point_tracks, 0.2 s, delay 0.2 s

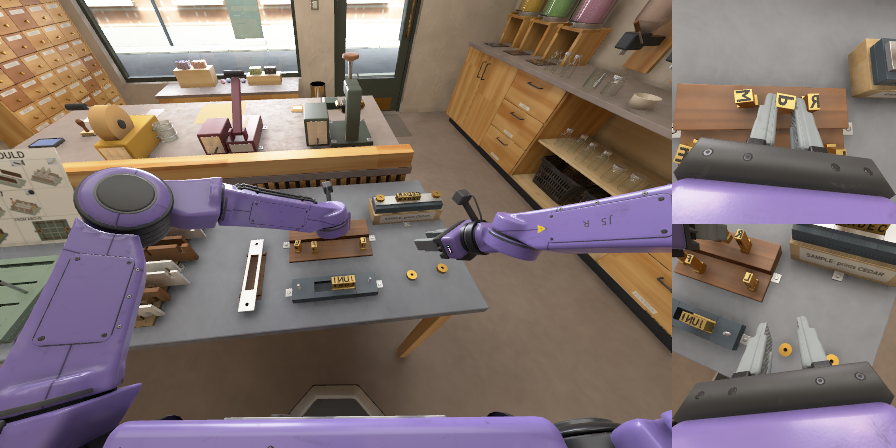R 231 43 575, -37 11 92, 82 -43 38, 33. L -5 -10 716, 3 0 100, 100 4 -3, 21. Base. Camera 1457, 0 -66 -75
0: (468.1, 237.0, 0.464)
1: (418.2, 244.5, 0.565)
2: (431.9, 234.9, 0.585)
10: (331.5, 219.1, 0.596)
11: (339.8, 220.0, 0.716)
12: (326.9, 219.5, 0.717)
base: (0.000, 0.000, 0.000)

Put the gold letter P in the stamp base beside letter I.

0: (468.2, 237.3, 0.463)
1: (418.1, 244.7, 0.564)
2: (431.9, 235.0, 0.584)
10: (308.2, 226.7, 0.527)
11: (331.3, 231.2, 0.634)
12: (325.6, 228.1, 0.642)
